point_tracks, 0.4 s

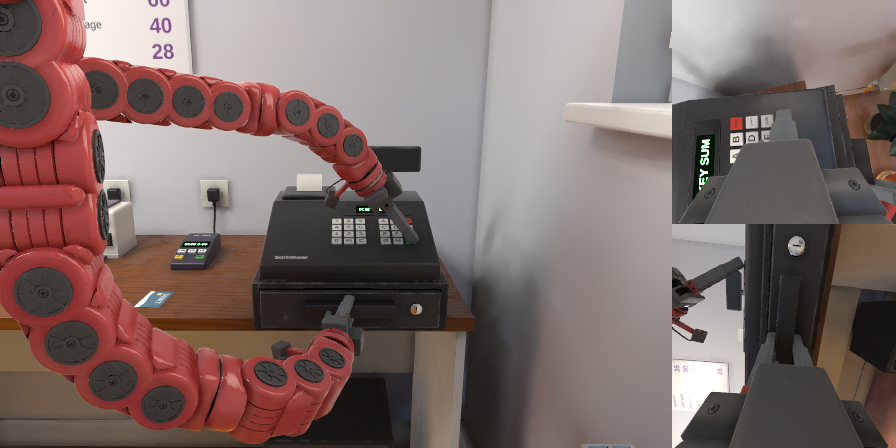R 22 153 935, 19 -26 95, 0 97 26, 24. L 146 23 1010, 58 68 44, -1 54 -84, 0. Camera 425, 0 -97 -26
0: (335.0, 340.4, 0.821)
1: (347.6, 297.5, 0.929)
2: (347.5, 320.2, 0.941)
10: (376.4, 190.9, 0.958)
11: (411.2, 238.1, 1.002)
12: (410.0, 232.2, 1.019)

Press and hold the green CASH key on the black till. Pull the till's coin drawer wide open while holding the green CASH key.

0: (334.6, 353.5, 0.781)
1: (347.8, 313.8, 0.893)
2: (347.7, 324.6, 0.898)
10: (375.9, 194.3, 0.965)
11: (410.2, 241.2, 1.009)
12: (409.0, 235.3, 1.026)
